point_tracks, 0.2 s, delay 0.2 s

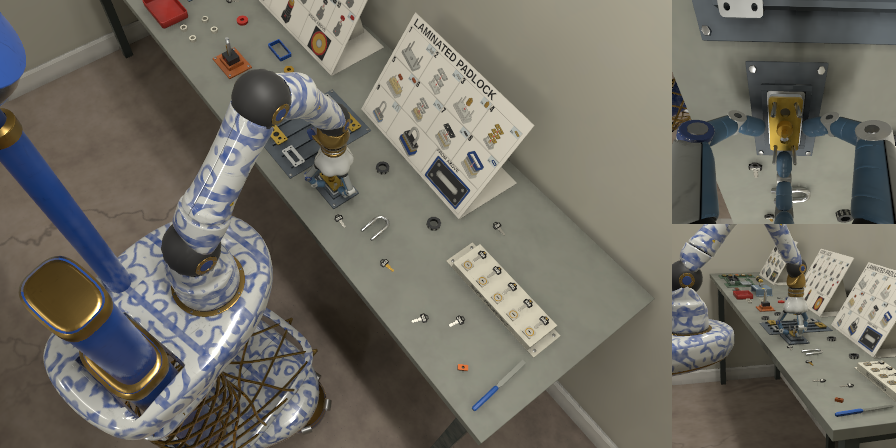R -4 -100 1504, 1 50 87, 99 -11 5, 42, tips 0 -30 132, 26 15 133, -24 14 132. Base. Camera 1285, 0 -49 -87
0: (332.9, 154.7, 1.400)
1: (321.2, 184.6, 1.502)
2: (345.9, 181.9, 1.505)
3: (0.000, -0.030, 0.132)
4: (0.026, 0.015, 0.133)
5: (-0.024, 0.014, 0.132)
base: (0.000, 0.000, 0.000)

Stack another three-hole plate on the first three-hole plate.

0: (332.9, 152.7, 1.393)
1: (321.0, 182.9, 1.495)
2: (346.2, 180.2, 1.498)
5: (-0.025, 0.015, 0.132)
